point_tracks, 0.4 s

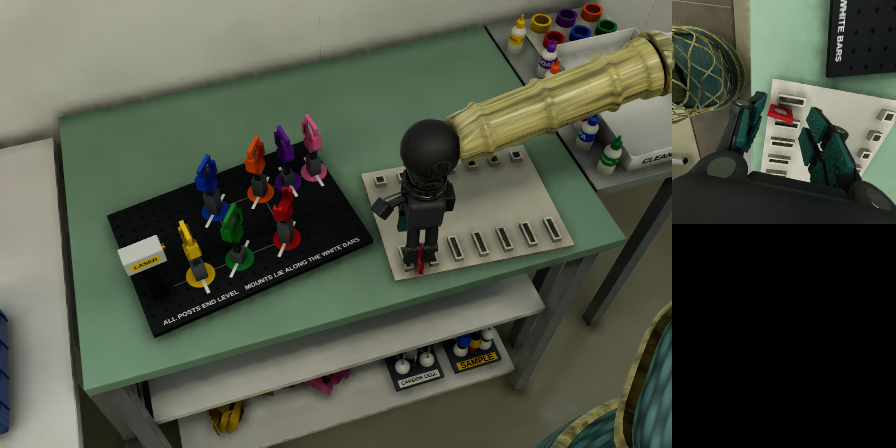R 137 25 1157, 1 57 82, -10 -82 57, 54. Camera 1849, -1 -58 -81
0: (421.8, 195.3, 1.058)
1: (418.6, 256.1, 1.136)
2: (411.3, 220.1, 1.178)

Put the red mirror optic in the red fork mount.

0: (439.8, 201.2, 1.073)
1: (435.0, 261.1, 1.150)
2: (428.5, 225.4, 1.192)
